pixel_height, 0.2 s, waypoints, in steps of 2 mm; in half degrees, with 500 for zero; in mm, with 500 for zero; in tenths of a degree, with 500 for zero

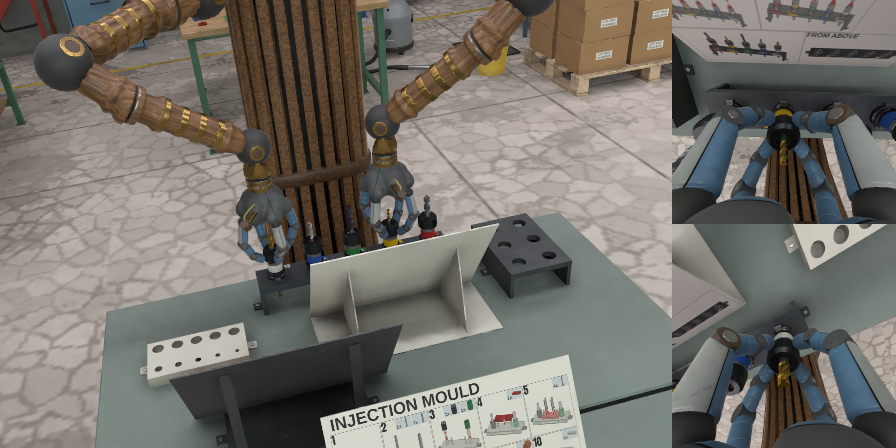R -245 904 1350, 1 100 1, -50 0 87, 43, tips 0 -32 178, 32 -1 179, 0 31 178, -31 0 178. L 45 905 1420, 0 100 -1, -50 -1 -87, 41, tips 0 30 178, 31 1 177, 0 -31 178, -30 0 178. Base. Camera 1884, -5 53 85, 100 10 0

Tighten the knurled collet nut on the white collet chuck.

R271250490500554500484t500512495i480501490m500483491r519500491 L388225490500554500485t500488495i484499492m499519491r518498492 B500500500
